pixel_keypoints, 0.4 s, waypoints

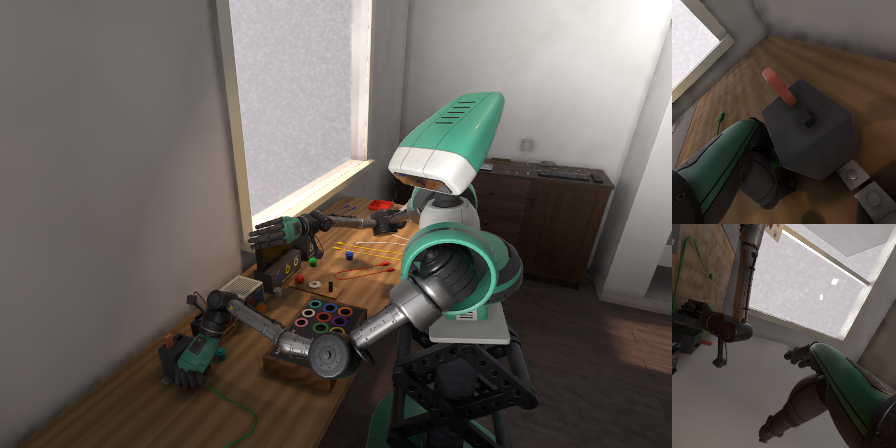R -224 50 1029, -97 20 -11, 12 6 -99, 96, tips 15 -12 123, 21 106 124, 4 106 125, -13 107 122, -28 104 102. L -357 403 934, -3 90 43, 51 -36 78, 3, tips 17 -33 106, 18 -59 107, 6 -43 74, -10 -40 66, -21 -39 60. Base. Camera 746, 0 -91 -41

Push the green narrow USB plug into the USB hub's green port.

R462512500t500500500i500500500m500500500r500500500l500500500 L354672492364724489359730496t501493497i501507497m500500495r500500495l501499496 B500500500
